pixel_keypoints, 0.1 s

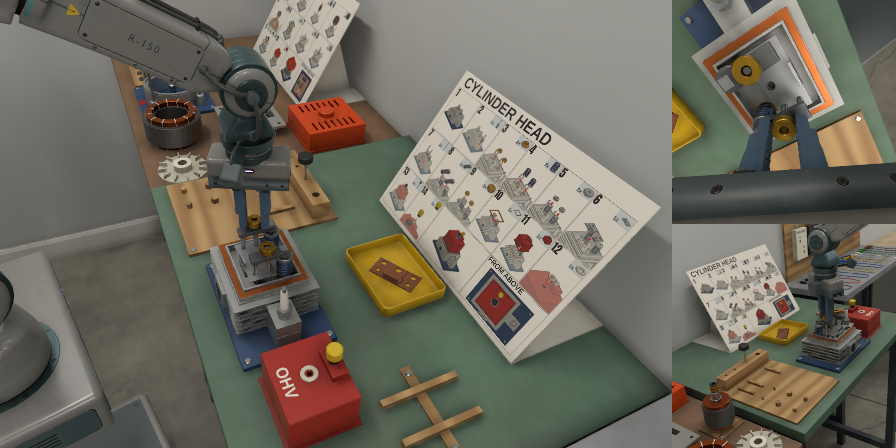R -124 -7 776, -5 75 66, -100 -4 -3, 22. Base. Camera 1454, 5 -75 -66

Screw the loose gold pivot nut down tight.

R413392500435491502401491498 B500500500
